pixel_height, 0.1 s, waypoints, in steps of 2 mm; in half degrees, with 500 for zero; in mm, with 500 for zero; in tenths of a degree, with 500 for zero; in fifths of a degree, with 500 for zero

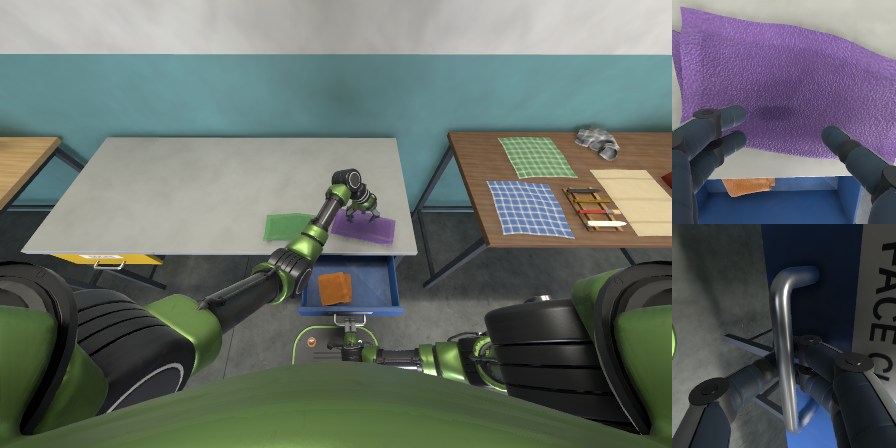R 53 978 106, 0 64 77, 0 -77 64, 0, tips 0 -1 143, 12 0 144, -12 0 144. L 103 784 473, 0 100 0, 99 0 -13, 60, tips 0 39 145, 12 -38 147, -12 -38 147. Base. Head 0 60. Camera 1657, 0 87 50, 100 0 0

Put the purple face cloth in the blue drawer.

R348322341501500500500t500525482i500481488m500482489 L360221424500500500501t500500500i500500500m500500500 B500500500 E497500
